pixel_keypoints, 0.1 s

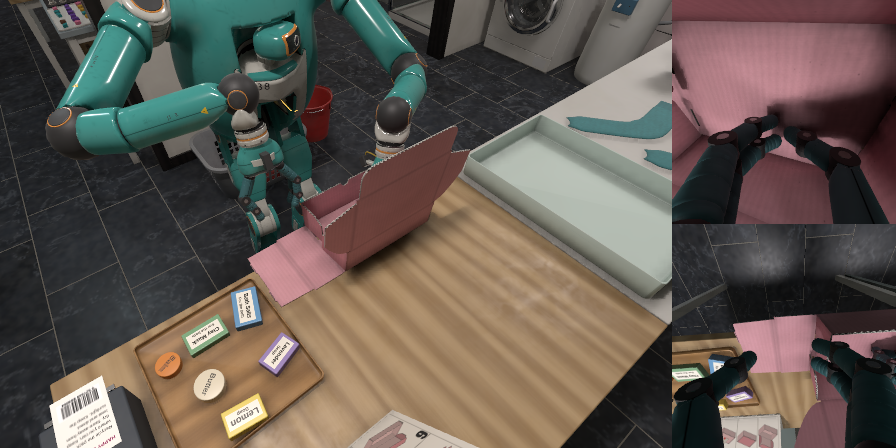R -126 -38 799, 19 80 56, 82 -45 36, 60, tips 0 -39 146, 12 38 147, -12 38 147. L 107 -17 889, -5 88 47, 80 -25 55, 3, tips 0 8 144, 12 -15 149, -12 -10 147. Base. Camera 1480, -2 -66 -75

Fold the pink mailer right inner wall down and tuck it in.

R394417537402505514433482511t500500500i500500500m500500500 L550421512552488521538495506t500522506i500493502m500500501 B500500500
